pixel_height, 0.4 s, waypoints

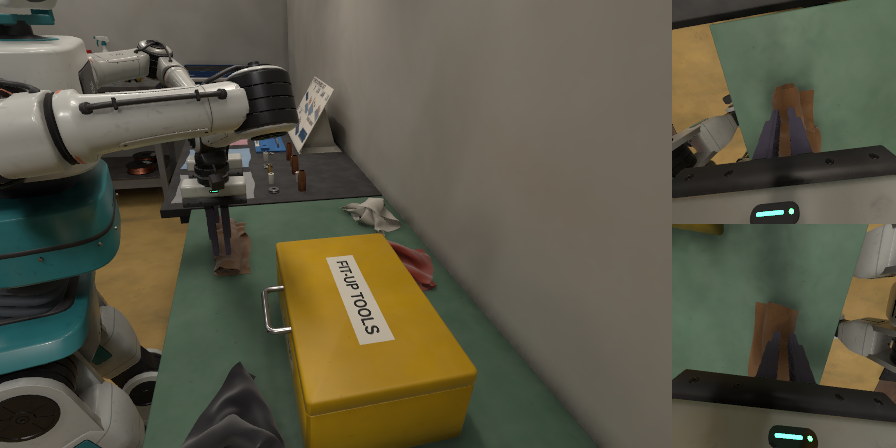R -248 469 762, 0 100 0, -97 0 -23, 14. L -290 469 923, 0 100 0, 97 0 24, 14. Base. Camera 511, 1 46 89, 100 -3 0

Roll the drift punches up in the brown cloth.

R220252030500500500500 L220220030500500500500 B500500500
